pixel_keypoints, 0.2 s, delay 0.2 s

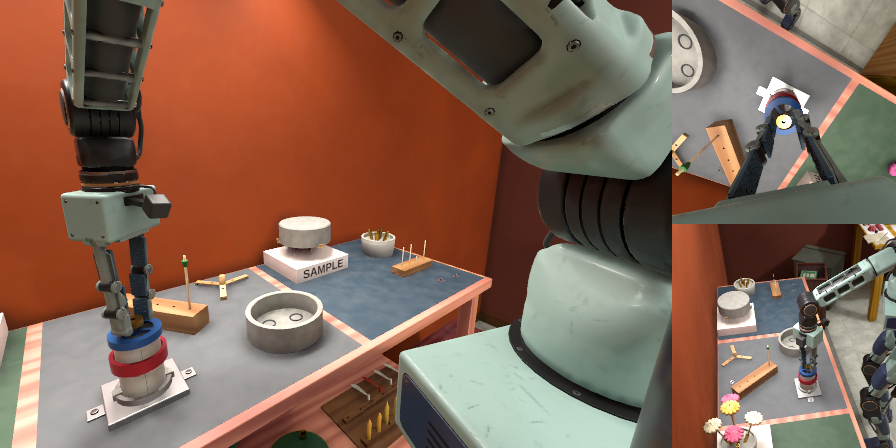R -298 130 472, -1 97 25, -14 25 -96, 31. Base. Camera 389, 1 -97 -26

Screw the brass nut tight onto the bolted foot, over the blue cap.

R284513499293621486301641514 B500500500
